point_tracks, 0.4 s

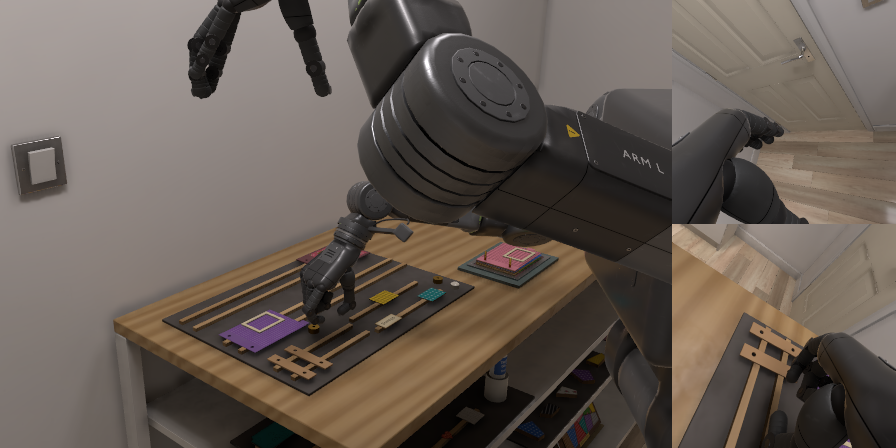R -10 169 1224, 0 94 35, -75 23 -62, 18, tips 17 24 106, 17 70 107, 6 44 74, -10 40 66, -21 39 60. L -73 -142 710, 0 94 35, 100 3 -8, 96, tips 15 12 123, 21 -106 124, 4 -106 125, -13 -107 122, -28 -104 102. Base. Camera 646, 0 -94 -35
0: (329.5, 256.5, 1.182)
1: (337.8, 316.3, 1.236)
2: (321.1, 323.3, 1.212)
3: (0.017, 0.024, 0.106)
4: (0.017, 0.070, 0.107)
5: (0.006, 0.044, 0.074)
6: (-0.010, 0.040, 0.066)
7: (-0.021, 0.039, 0.060)
10: (258.9, -44.2, 0.669)
11: (320.3, 83.7, 0.706)
12: (207.0, 81.9, 0.715)
13: (0.015, 0.012, 0.123)
14: (0.021, -0.106, 0.124)
15: (0.004, -0.106, 0.125)
16: (-0.013, -0.107, 0.122)
17: (-0.028, -0.104, 0.102)
base: (0.000, 0.000, 0.000)

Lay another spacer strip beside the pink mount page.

0: (304.3, 278.6, 1.153)
1: (312.7, 338.4, 1.209)
2: (297.2, 347.2, 1.182)
3: (0.017, 0.023, 0.106)
10: (258.4, -44.1, 0.668)
11: (319.7, 83.9, 0.705)
12: (206.4, 81.9, 0.715)
